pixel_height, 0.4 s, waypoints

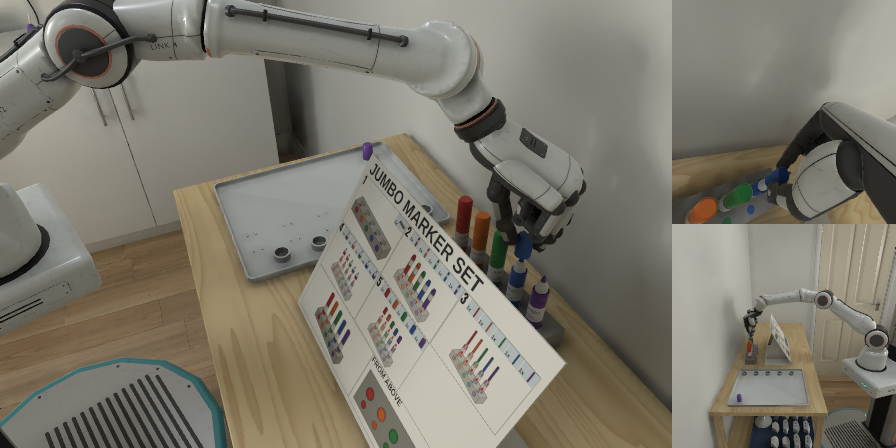R 243 534 594, 0 100 -1, 92 -1 -38, 7, tips 22 46 176, 22 85 178, 9 63 89, -15 60 80, -31 59 73. Base. Camera 715, -4 64 77, 100 6 0

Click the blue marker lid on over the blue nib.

R522250153500500499493t502523493i504478492m500500500r500500500l501499500
